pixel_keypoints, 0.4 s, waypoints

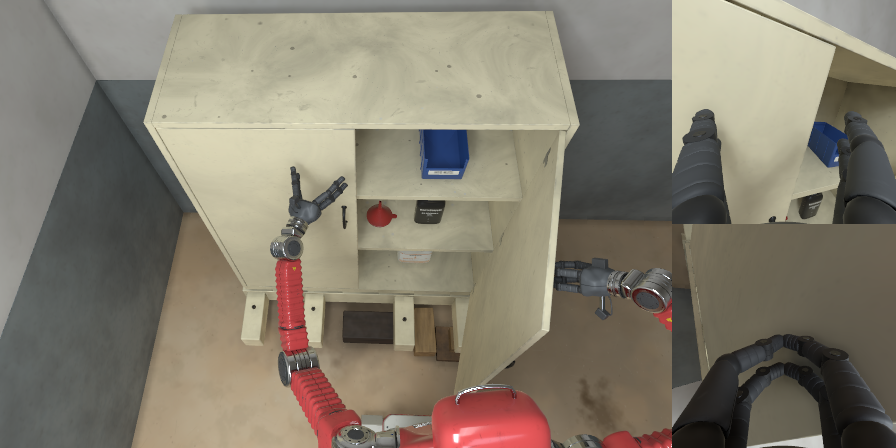R 548 123 1230, -53 -7 84, -84 18 -52, 0, tips 18 -6 145, 18 4 145, -18 5 144, -18 -5 145. L -49 -135 1453, 38 -86 34, 89 24 -38, 126, tips 18 76 147, 18 -85 143, -18 -84 143, -18 75 147. Camera 2656, -5 -47 -88

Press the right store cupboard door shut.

R720569513682555513676559515t500498500i500499499m500502500r500499500 L459523470499479469455460471t500499499i500510504m500509503r500500500
